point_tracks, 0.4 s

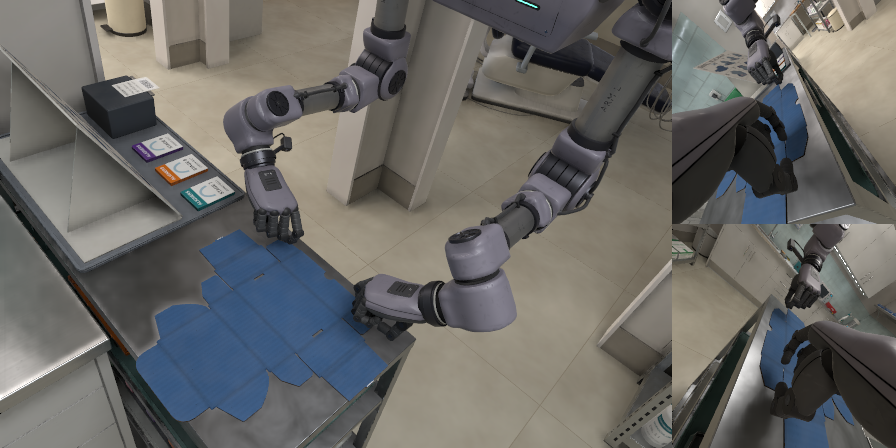R -111 28 937, -14 87 48, 60 46 -65, 14, tips 15 26 109, 23 67 109, 5 43 74, -11 40 66, -27 38 59. L 56 163 828, -38 67 63, 75 63 -21, 14, tips 15 -26 108, 23 -66 109, 5 -43 74, -11 -40 66, -27 -38 59. Base. Camera 697, 15 -72 -68
0: (281.4, 180.0, 0.879)
1: (271.4, 233.4, 0.948)
2: (280.7, 242.0, 0.926)
3: (0.015, 0.026, 0.109)
4: (0.023, 0.067, 0.109)
5: (0.005, 0.043, 0.074)
6: (-0.011, 0.040, 0.066)
7: (-0.027, 0.038, 0.059)
10: (402.3, 277.4, 0.752)
11: (376.4, 327.4, 0.825)
12: (361.1, 313.9, 0.832)
13: (0.015, -0.026, 0.108)
14: (0.023, -0.066, 0.109)
15: (0.005, -0.043, 0.074)
16: (-0.011, -0.040, 0.066)
17: (-0.027, -0.038, 0.059)
base: (0.000, 0.000, 0.000)

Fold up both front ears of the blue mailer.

0: (277.6, 187.8, 0.882)
1: (266.7, 239.1, 0.953)
2: (276.0, 248.2, 0.932)
3: (0.015, 0.026, 0.108)
7: (-0.027, 0.037, 0.060)
10: (392.3, 281.7, 0.761)
11: (369.9, 331.7, 0.834)
12: (354.3, 318.6, 0.842)
14: (0.023, -0.066, 0.110)
15: (0.005, -0.043, 0.075)
16: (-0.011, -0.040, 0.067)
